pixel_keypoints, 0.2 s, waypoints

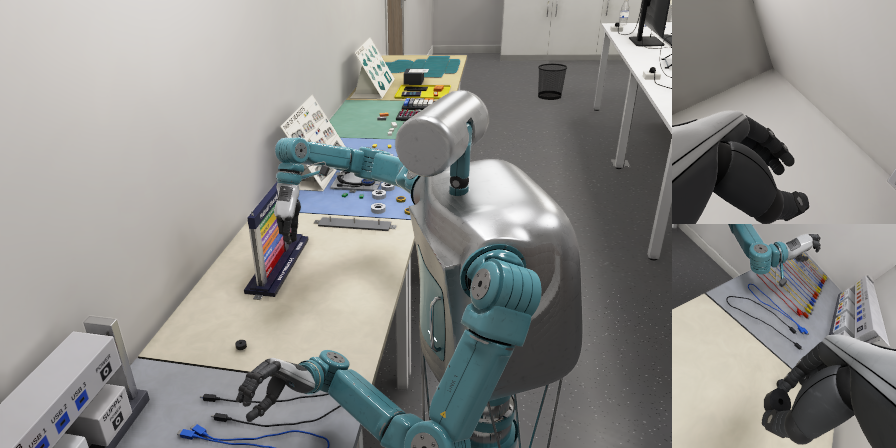R -116 31 1574, 7 82 57, -30 56 -77, 11, tips 15 30 124, 15 66 125, 6 45 63. L -157 327 1081, -58 55 -59, 17 80 57, 32, tips 14 -23 125, 21 -70 125, 4 -70 125. Base. Camera 1005, -6 -88 -47

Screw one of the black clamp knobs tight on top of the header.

R438437517445492514442498520t502517494i503483495m500500500 L454701500416781499409756502t500500500i500500500m500500500 B500500500
